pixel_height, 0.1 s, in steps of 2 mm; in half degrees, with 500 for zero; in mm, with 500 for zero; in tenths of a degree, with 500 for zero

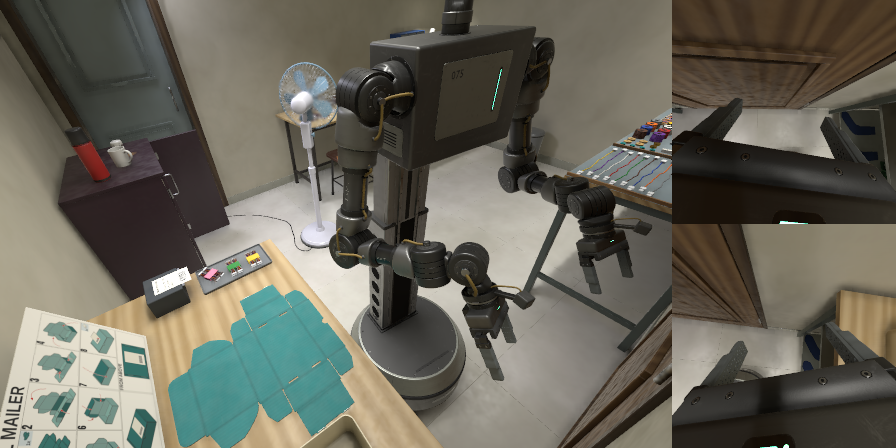R 302 618 339, 32 81 -49, -61 -22 -76, 110. L 655 628 527, 23 81 -54, -92 0 -39, 110. Base. Camera 1584, -5 60 80, 100 8 0

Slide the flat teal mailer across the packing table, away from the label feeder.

R502352484500500500500 L610279479500500500500 B501500498
